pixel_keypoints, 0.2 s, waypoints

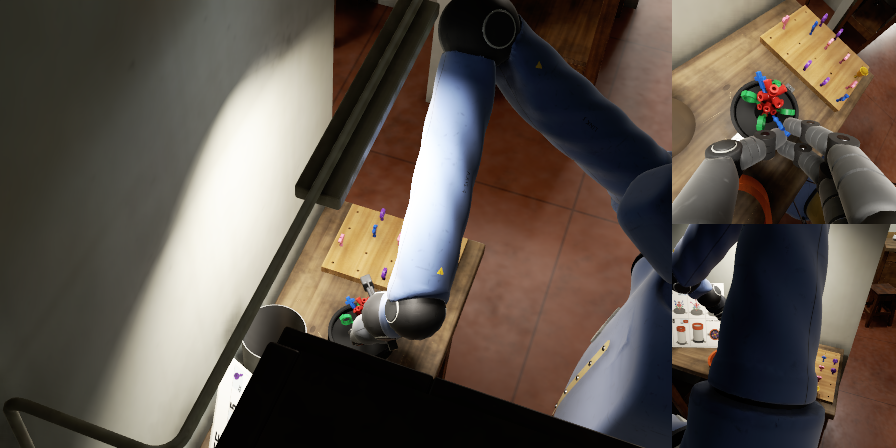R 86 192 1869, 3 18 98, 94 -33 3, 0, tips 0 -8 174, 15 8 178, -15 1 175. Camera 1655, 2 -63 -78

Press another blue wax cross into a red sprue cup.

R549646499540657499554651499t500521489i500476487m500486493
